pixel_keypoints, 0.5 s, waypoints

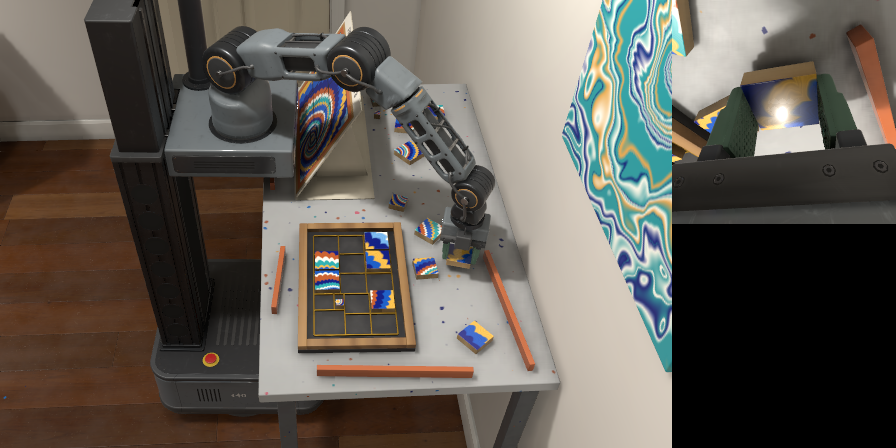R 270 61 1552, -1 70 71, 97 17 -15, 50. Base. Camera 2007, 1 -70 -71

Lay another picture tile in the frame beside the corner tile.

R582460495565508503587531489 B500500500
